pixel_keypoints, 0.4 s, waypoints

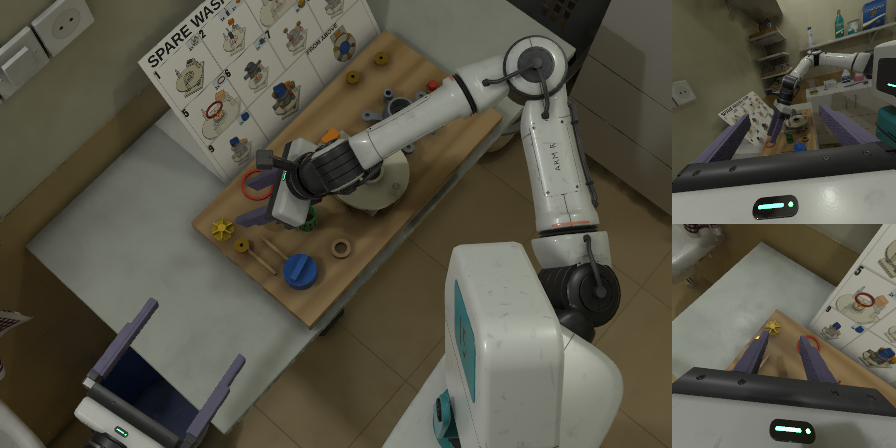R -141 -36 1489, -55 18 81, 23 -90 36, 57. L -188 149 1195, 52 -77 36, 85 52 -12, 128. Camera 1493, -2 -36 -93

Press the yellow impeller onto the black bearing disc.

R426468522384525517391462516 L303781500404711500312622500
